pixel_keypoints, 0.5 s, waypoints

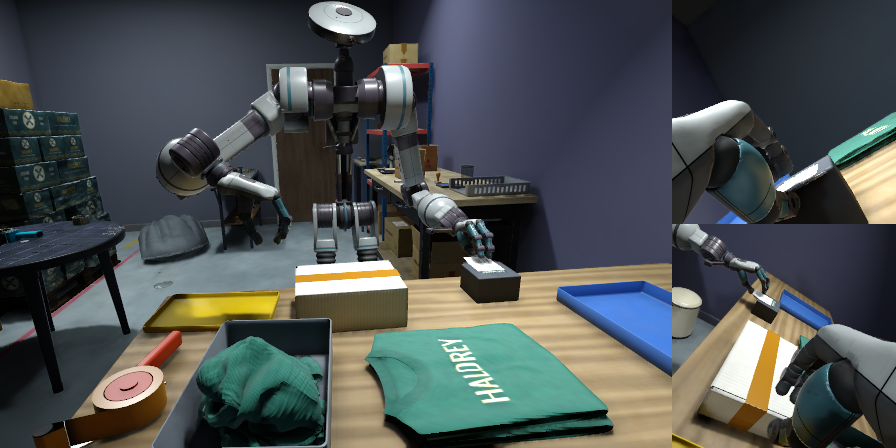R -165 28 888, 16 95 25, 99 -15 -8, 30, tips 21 33 153, 30 83 154, 6 83 155. L 428 97 1085, 10 79 -60, -4 61 79, 23, tips 22 -36 153, 30 -80 155, 6 -79 155. Base. Camera 473, -3 -97 -26

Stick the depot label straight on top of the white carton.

R421444500423518500441514500t500500499i500500500m500501500 L629497504640548498643541510t500491500i500510500m500510500 B500500500
